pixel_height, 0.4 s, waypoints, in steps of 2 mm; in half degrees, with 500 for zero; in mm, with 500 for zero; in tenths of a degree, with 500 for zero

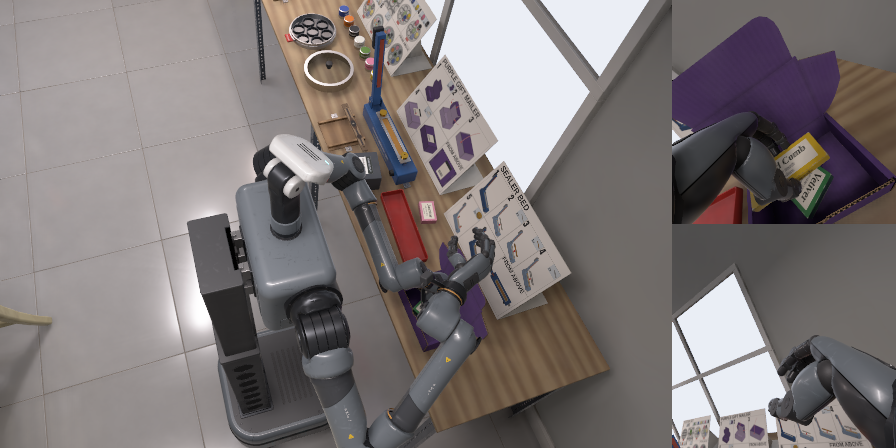R 367 1089 608, 0 31 95, 92 -36 12, 34, tips 17 22 124, 26 72 124, 6 72 124, -15 72 121. L 401 1539 638, 2 100 -9, -94 -1 -33, 42, tips 17 -16 124, 26 -75 125, 6 -74 125, -15 -72 121. Base. Camera 2458, 5 86 50, 100 -6 0

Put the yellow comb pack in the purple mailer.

R465237685500500500501t500500500i500500500m500500500r500499500 L433310430499501500485t501478496i499512498m500508498r500502500 B500500500
